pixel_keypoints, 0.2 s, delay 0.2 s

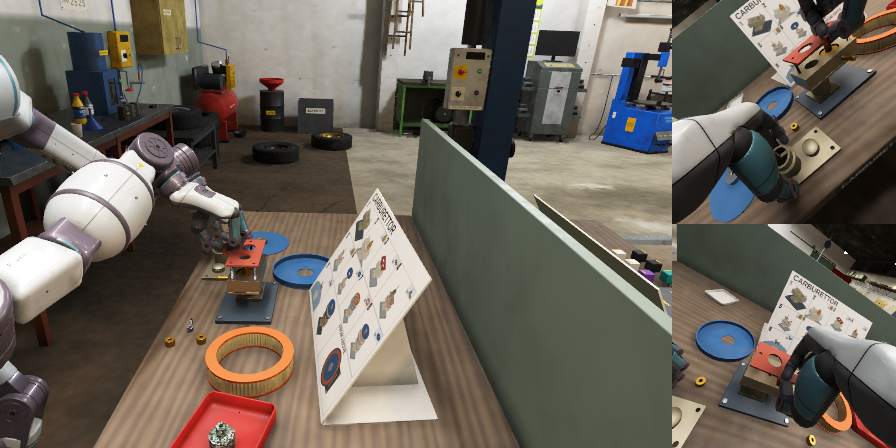R -240 59 1011, 10 91 40, 99 -4 -14, 0, tips 23 45 133, 27 67 136, 9 56 79. L -303 69 1227, -3 92 38, -99 -9 14, 64, tips 21 -16 153, 33 -100 154, 9 -101 154. Base. Camera 578, 3 -93 -38

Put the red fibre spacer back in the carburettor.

R380464503386540502395539502t505521488i505480485m500499501 L383474500372535500400539500t500500500i500500500m500500500 B500500500
